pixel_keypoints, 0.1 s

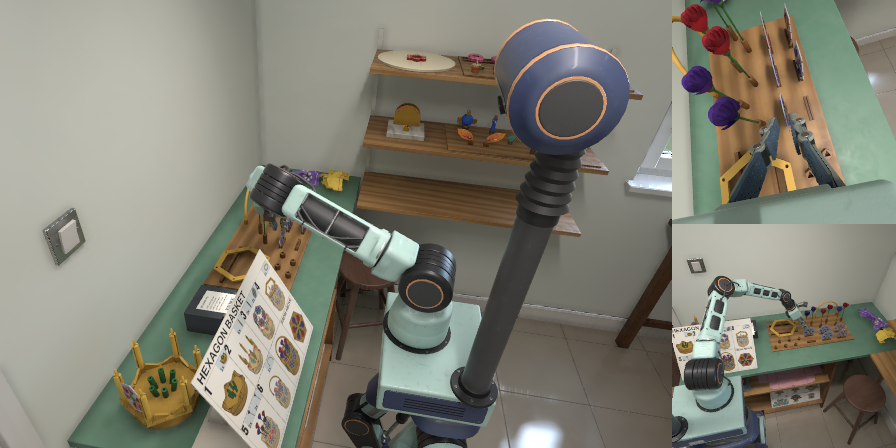R -197 6 1512, 3 45 89, 99 13 -10, 20. Base. Camera 970, 6 -83 -55

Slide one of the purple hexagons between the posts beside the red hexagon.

R439485524440507522448509523 B500500500
